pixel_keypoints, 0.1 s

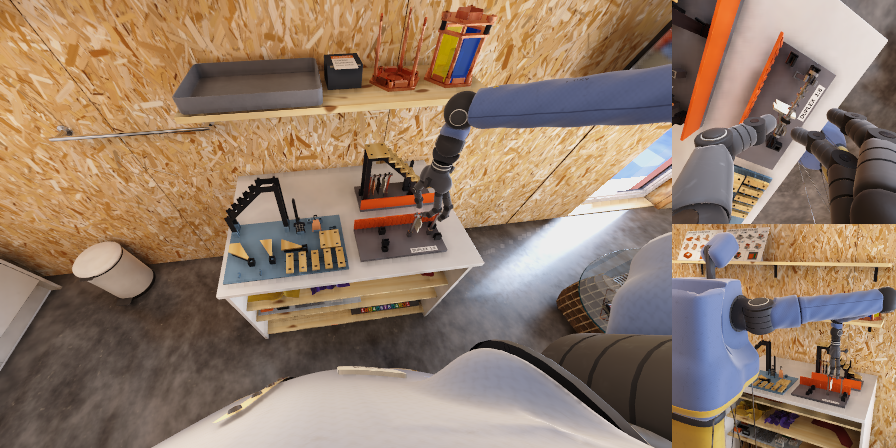R 329 -61 882, 0 65 76, 54 64 -55, 43, tips 0 -22 176, 15 66 178, -15 20 178. Head -9 52. Camera 840, 0 -62 -79

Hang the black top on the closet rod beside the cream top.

R592432486576462491589480483t500501499i500500500m500500500 E500500
